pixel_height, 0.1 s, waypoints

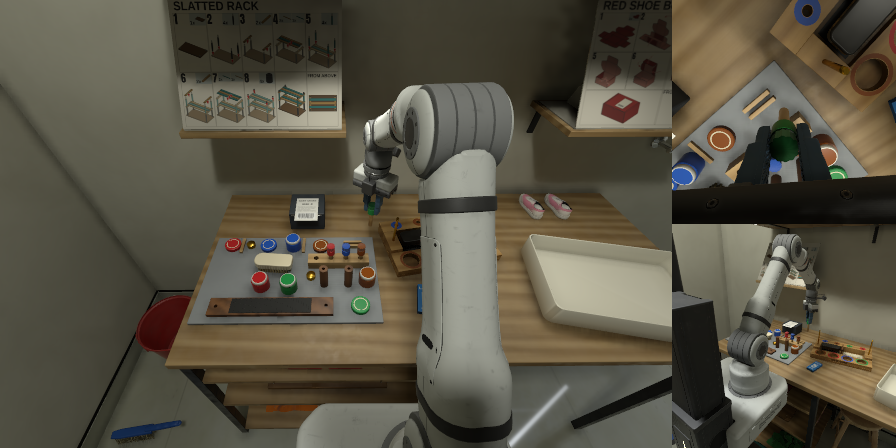R 104 549 634, 0 100 0, 82 0 -57, 22. Base. Head 0 44. Camera 733, 0 69 72, 100 0 0

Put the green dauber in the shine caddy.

R403202172501471499490 E497500
